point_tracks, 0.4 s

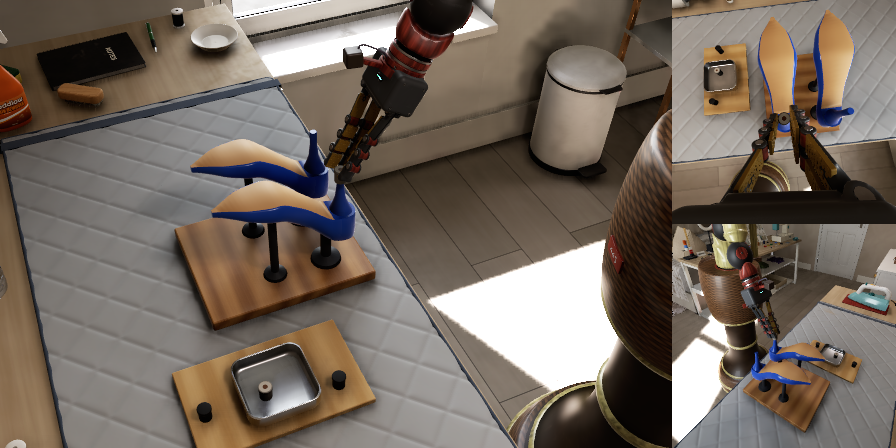R 14 -91 1199, -46 74 50, -32 -66 68, 18. Camera 988, 1 -72 -70
0: (383.1, 98.1, 1.140)
1: (348.8, 170.6, 1.186)
2: (340.3, 155.3, 1.212)

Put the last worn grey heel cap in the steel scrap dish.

0: (383.8, 81.6, 1.120)
1: (346.8, 152.3, 1.173)
2: (342.3, 144.3, 1.187)
